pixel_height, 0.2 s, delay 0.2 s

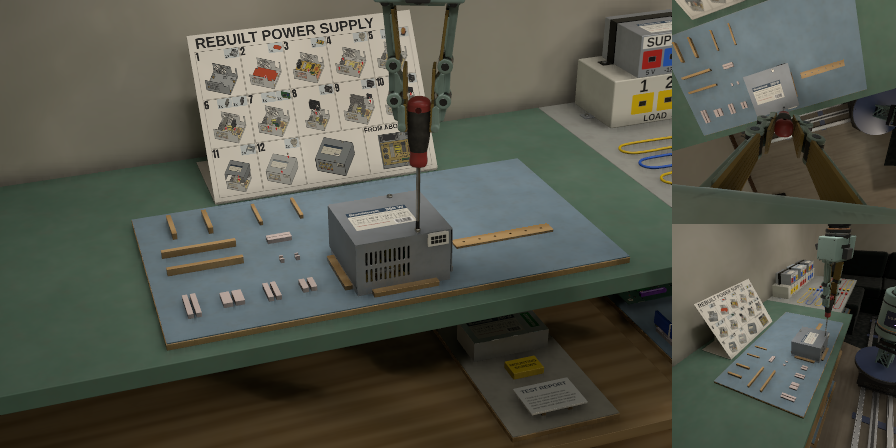R 97 533 1355, -1 100 1, 99 1 -13, 30. Base. Camera 816, -2 46 89, 100 3 0

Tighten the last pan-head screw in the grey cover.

R419113282500576501491 B500500500
